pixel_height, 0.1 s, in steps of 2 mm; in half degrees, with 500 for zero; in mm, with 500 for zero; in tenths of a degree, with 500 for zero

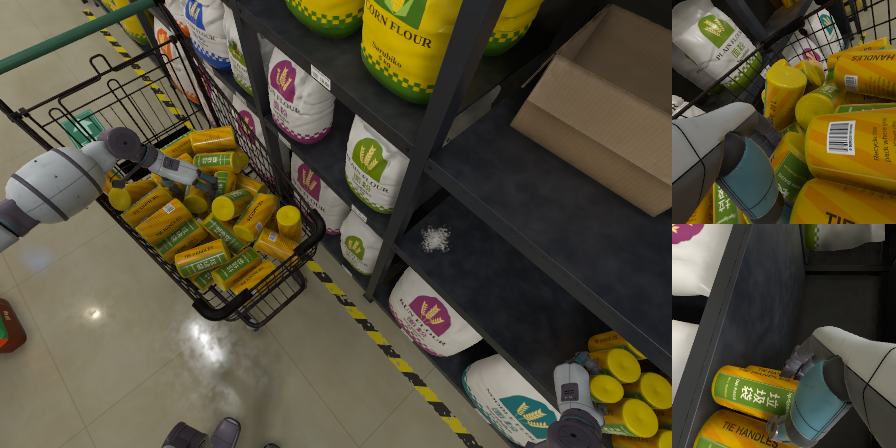R 601 868 27, 83 55 -2, -1 4 100, 50, tips 21 22 153, 29 92 154, 5 93 155. L -430 931 589, 0 99 11, -100 0 3, 82, tips 21 -6 153, 30 -109 154, 6 -109 155. Base. Camera 1675, 1 89 46, 100 -2 0

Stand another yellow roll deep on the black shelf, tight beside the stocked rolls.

R591388403500500500485t502512498i500492499m500496499 L194190371500500501498t500498500i500502501m500503500 B500500500
